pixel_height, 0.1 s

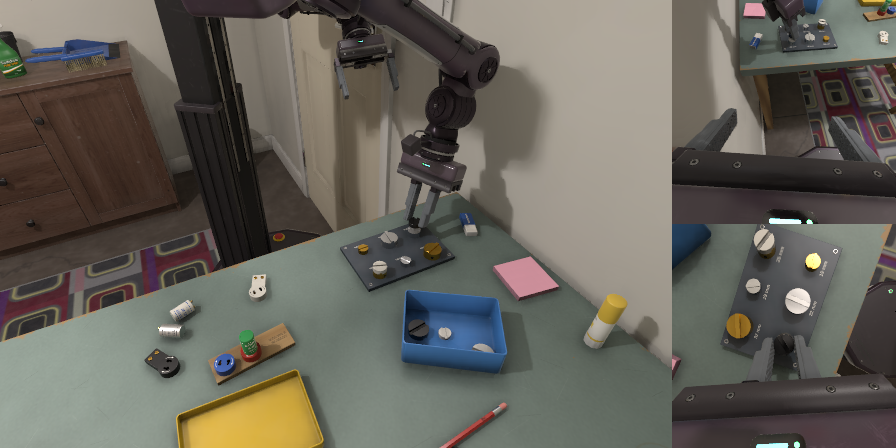R 130 499 613, -25 93 -27, -74 0 67, 24. L 63 374 941, 19 66 -73, -97 4 -22, 110. Camera 548, -3 64 77, 100 5 0

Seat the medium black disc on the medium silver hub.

R415217045501501500476 L370087175500500500500
